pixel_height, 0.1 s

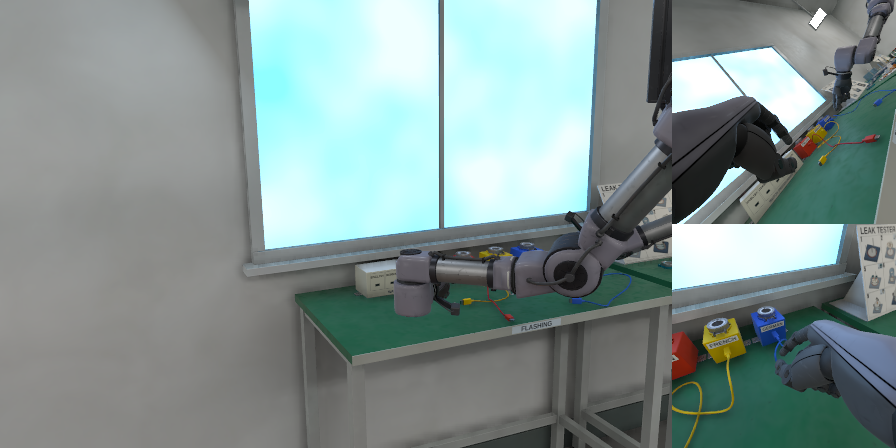R 607 487 1639, -56 79 23, 40 1 92, 0, tips 24 57 116, 24 88 126, 5 36 72, -11 32 67, -26 32 62. L 247 440 1334, 29 62 73, -37 78 -51, 9, tips 15 -29 124, 22 -63 126, 5 -43 74, -11 -40 66, -27 -38 60. Base. Camera 555, -1 21 98, 100 4 0

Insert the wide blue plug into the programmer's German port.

R553263068500500500500t500500500i499500500m500500500r500501500l500500500 L447285115500500500501t499500500i500500500m500500500r500500500l500500499 B501502497
